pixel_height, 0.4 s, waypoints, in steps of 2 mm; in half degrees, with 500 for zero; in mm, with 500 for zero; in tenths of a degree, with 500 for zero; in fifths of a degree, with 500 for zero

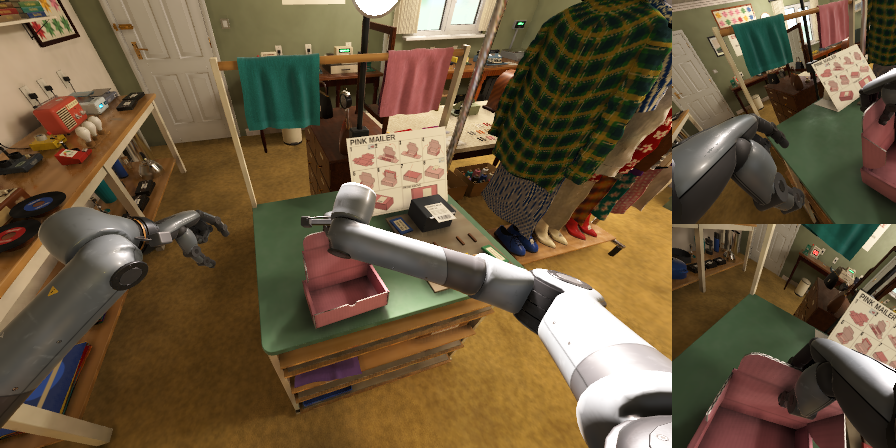R -15 493 443, -10 99 -12, -13 10 99, 0, tips 9 39 122, 24 51 124, 6 56 126, -14 60 120. L -267 411 369, 34 93 13, 1 14 -99, 40, tips 17 -7 124, 27 -85 125, 6 -44 75, -13 -40 67. Base. Head -6 43. Camera 1455, 0 68 73, 100 0 0

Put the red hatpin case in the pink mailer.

R329245481500500500509t502494500i501507500m500508499r499507500 L214246522500500500499t501500500i500499500m500500500r500500500 B500500500 E501500
